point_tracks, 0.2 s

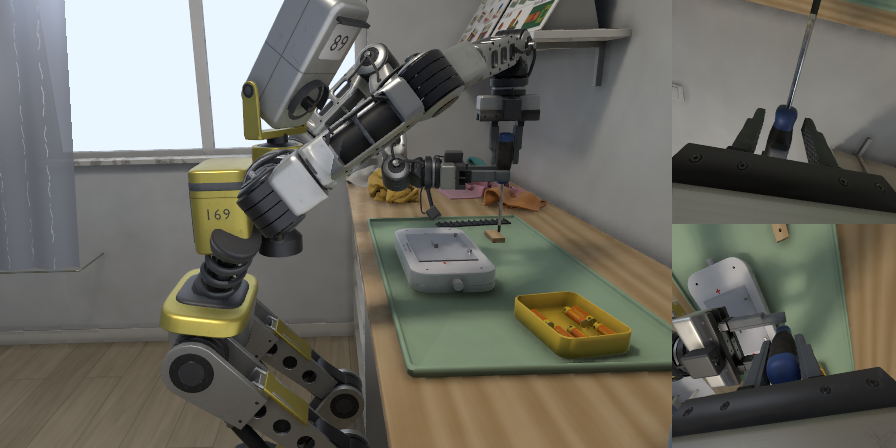R 335 -132 1002, 3 96 27, 99 0 -11, 29. L 331 -102 1010, 99 2 -16, 16 -27 95, 49. Base. Camera 383, -2 -96 -27
0: (507.4, 94.4, 0.969)
1: (490.6, 156.8, 1.004)
2: (516.1, 156.5, 0.999)
10: (439.1, 172.2, 1.029)
11: (497.5, 169.4, 1.043)
12: (502.9, 175.3, 0.977)
base: (0.000, 0.000, 0.000)

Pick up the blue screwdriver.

0: (507.3, 94.4, 0.969)
1: (498.0, 156.7, 1.003)
2: (508.5, 156.6, 1.001)
10: (439.0, 172.1, 1.029)
11: (497.1, 169.0, 1.047)
12: (503.2, 175.6, 0.973)
